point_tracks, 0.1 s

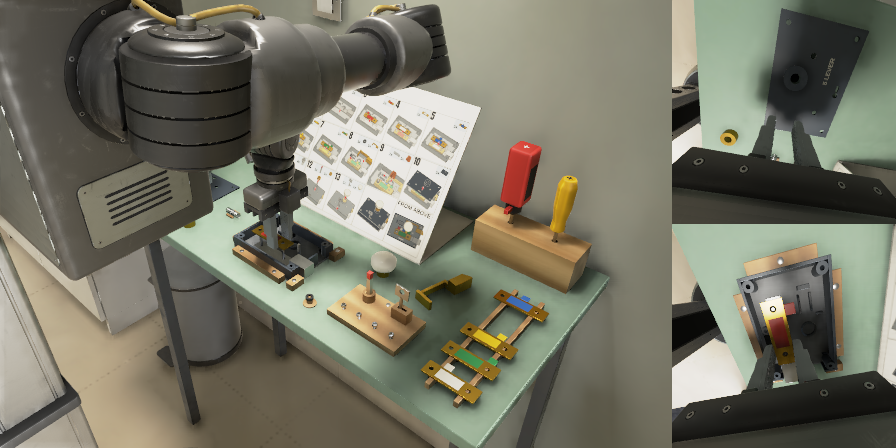R -103 24 1026, 1 82 58, 67 -43 60, 25. L -292 -94 1209, 0 82 58, 67 -43 60, 24. Base. Camera 659, 0 -82 -57
0: (274.3, 179.7, 0.957)
1: (269.6, 241.6, 1.013)
2: (287.6, 230.6, 1.040)
10: (191.5, 128.6, 1.140)
11: (208.1, 175.6, 1.222)
12: (191.6, 183.2, 1.196)
base: (0.000, 0.000, 0.000)

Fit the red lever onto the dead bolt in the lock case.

0: (274.2, 180.4, 0.957)
1: (274.5, 239.1, 1.020)
2: (282.7, 234.2, 1.032)
10: (191.4, 128.6, 1.140)
11: (208.0, 175.6, 1.222)
12: (191.5, 183.2, 1.196)
